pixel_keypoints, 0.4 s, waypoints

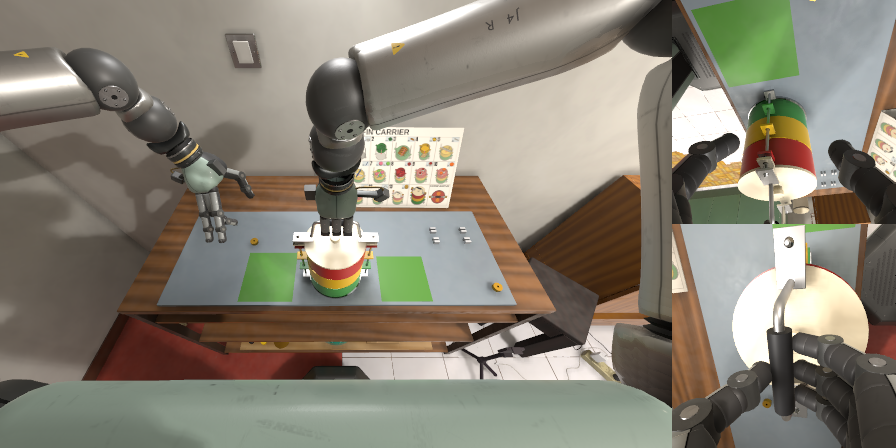R 0 -6 523, 0 45 89, 2 89 -45, 13, tips 0 -17 145, 23 15 146, 0 14 147, -23 14 147. L -236 -43 562, 37 60 71, 24 -80 54, 69, tips 0 44 145, 23 -101 131, 0 -42 147, -23 -102 130. Base. Head 0 52. Camera 698, 0 -61 -79

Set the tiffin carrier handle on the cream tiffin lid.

R499456519499493510499505521t500509497i500496499m500494498r500495498 L366417500413451503394496496t500501500i500497497m500500500r500500500 B500500500 E501500
